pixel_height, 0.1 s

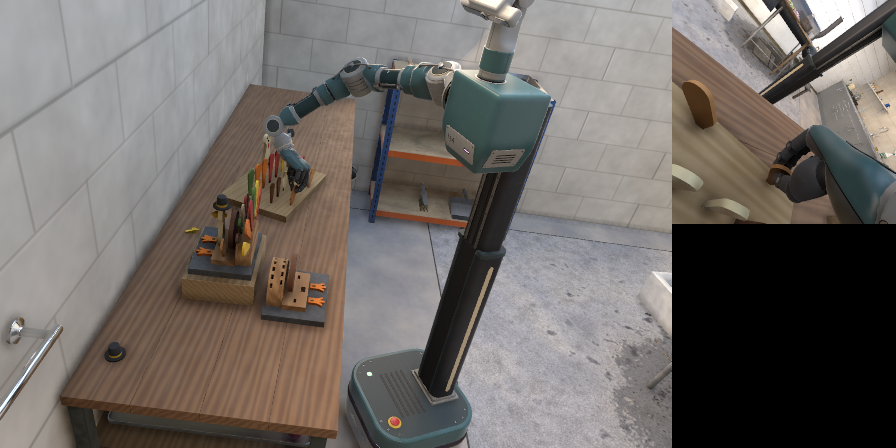R -27 882 1562, -6 96 -25, 93 -3 -36, 1, tips 15 37 124, 24 53 125, 6 53 125, -10 40 61, -21 40 55. Base. Camera 960, 7 54 84, 99 -13 0

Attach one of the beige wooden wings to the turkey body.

R295188077500500500499t502517494i498491496m499493497r500500497l500500498 B500500500
